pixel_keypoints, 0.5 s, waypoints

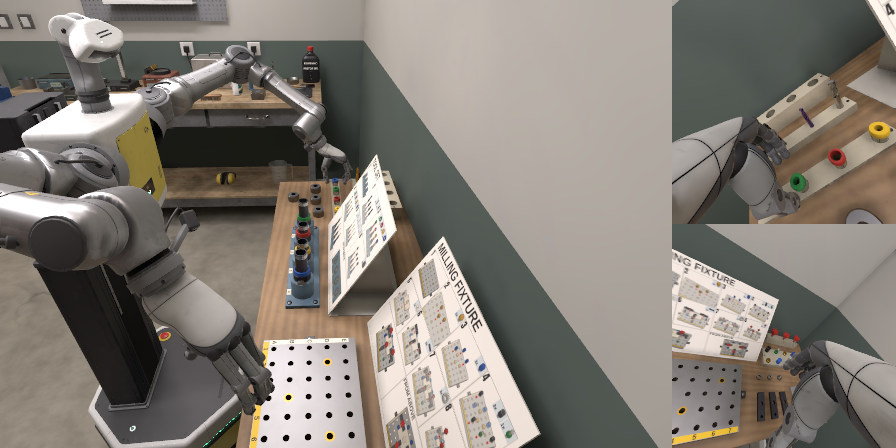R -145 192 511, -1 84 55, 86 28 -42, 104, tips 9 -10 133, 25 112 135, 7 113 135, -11 113 131. L 0 -169 1473, 0 84 54, -100 4 -6, 48, tips 13 -19 134, 25 -83 136, 6 -83 136, -11 -83 132. Base. Camera 735, 0 -84 -55

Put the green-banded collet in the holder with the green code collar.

R376614501 L499401513495444513503444512t503481500i500518500m500518500r500518500 B500500500
